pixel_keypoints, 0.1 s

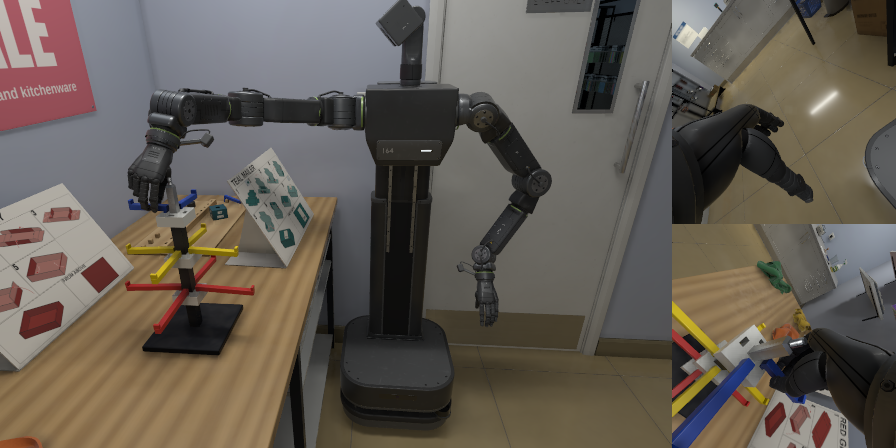R -366 -38 813, -25 86 45, -4 45 -89, 7, tips 14 28 105, 18 48 105, 4 48 105, -8 34 55, -18 33 50. L 494 310 1377, 2 92 40, 9 -40 91, 81, tips 13 10 103, 18 -89 104, 3 -90 105, -11 -90 102, -24 -88 86. Base. Camera 1386, -2 -92 -39

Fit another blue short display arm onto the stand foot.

R322389502322468498317474506t500512496i500494498m499496498r500500501l500500500 L647588500639621500646647500t500500500 B500500500
